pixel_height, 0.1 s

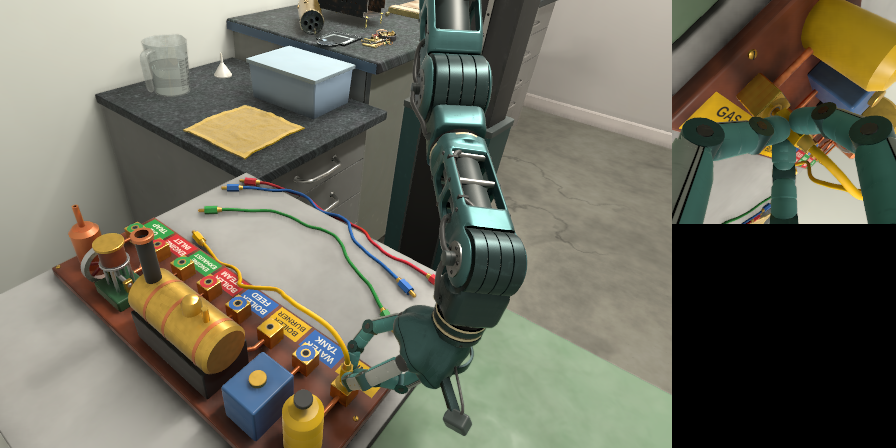R 52 511 348, -72 69 8, -68 -72 14, 4, tips 0 -4 146, 12 7 149, -12 7 150. Base. Camera 581, 3 61 80, 100 -5 0

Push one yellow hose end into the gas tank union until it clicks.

R354374065501500499514t500500500i464488469m536486469 B500500500
